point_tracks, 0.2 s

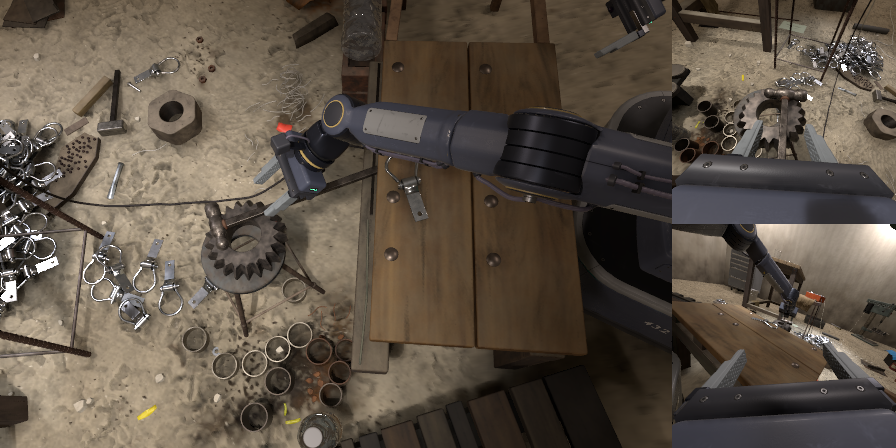R 447 -360 852, -87 49 -6, -49 -87 -5, 110. L -127 -54 882, -67 49 56, -34 -87 36, 59. Camera 1142, -6 -36 -93
0: (643.2, -11.2, 0.858)
1: (603.9, 52.8, 0.855)
2: (569.9, -12.6, 0.848)
10: (307.2, 156.3, 0.815)
11: (259.6, 175.6, 0.896)
12: (272.0, 212.1, 0.868)

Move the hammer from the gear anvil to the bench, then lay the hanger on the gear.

0: (642.2, -10.0, 0.861)
1: (603.0, 53.9, 0.858)
2: (569.2, -11.3, 0.851)
10: (307.4, 156.6, 0.816)
11: (259.9, 175.8, 0.898)
12: (272.3, 212.2, 0.869)
